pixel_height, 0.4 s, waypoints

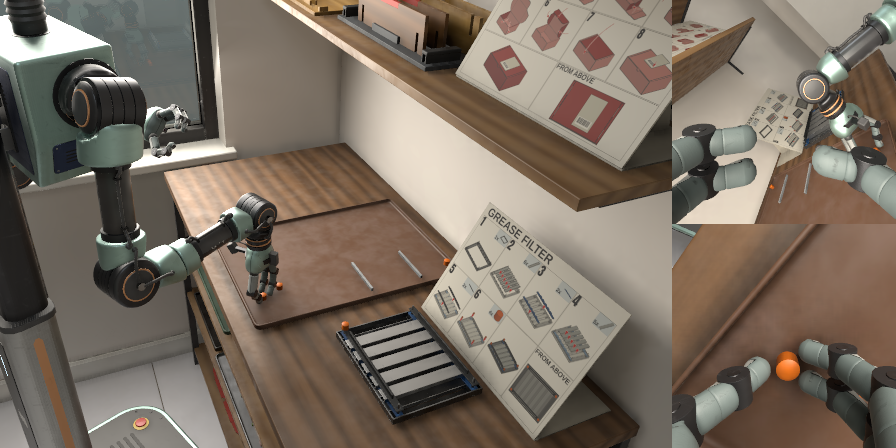R -154 950 1185, 2 100 3, 36 -4 93, 19, tips 0 -18 145, 12 18 147, -12 17 146. L -370 650 1410, 73 1 -68, -44 78 -45, 33, tips 0 26 129, 12 -24 130, -12 -24 130. Base. Camera 974, 1 53 85, 100 -2 0

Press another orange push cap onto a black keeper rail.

R261292024500500500488t500506500i500492500m500492500 L178137324500500500501t500500500i500500500m500500500 B500500500
